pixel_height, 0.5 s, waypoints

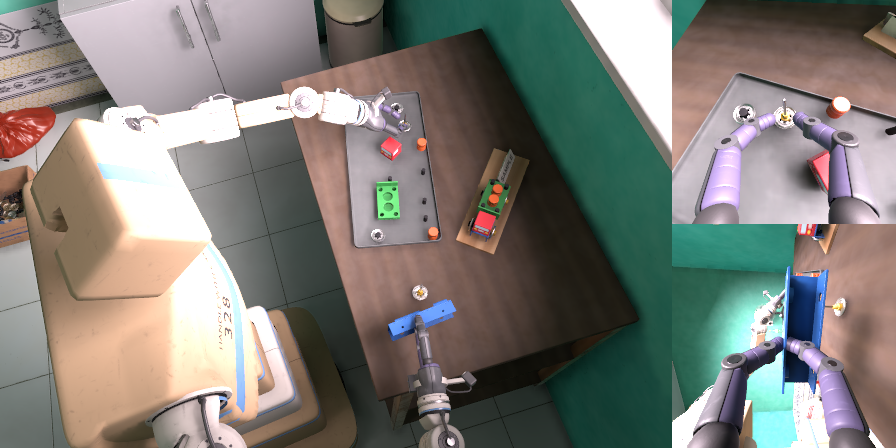R 94 1135 318, -11 7 99, 1 100 -7, 0, tips 0 -6 145, 0 7 146. L 83 1214 872, 66 68 31, 42 0 -91, 20, tips 0 19 146, 0 -18 147. Base. Camera 1257, -6 90 43, 100 6 0

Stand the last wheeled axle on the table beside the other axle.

R418323122500501501500t500520489i500467477 L402121029500500500480t500490500i500511500 B500500500
